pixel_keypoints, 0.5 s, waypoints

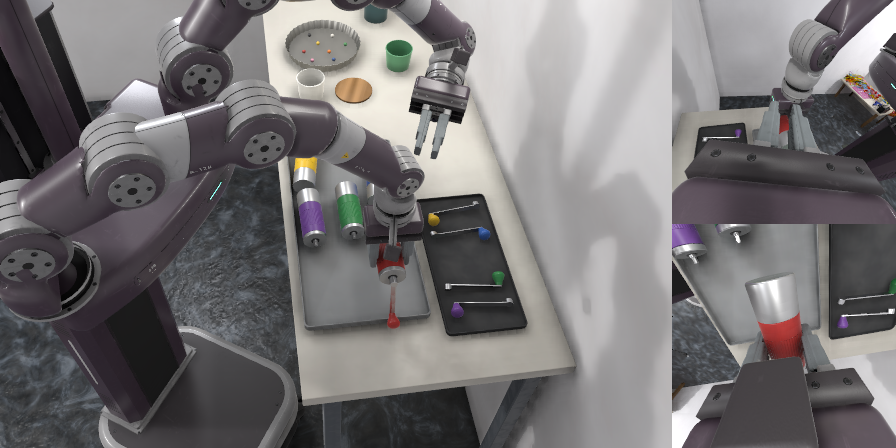R 95 58 1180, 0 62 79, 100 -7 6, 47. L 155 -130 1112, -26 90 -35, -96 -25 10, 17. Base. Camera 1092, 0 -62 -79

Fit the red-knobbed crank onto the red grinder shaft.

R510511522494572521524569520 L603297499 B500500500
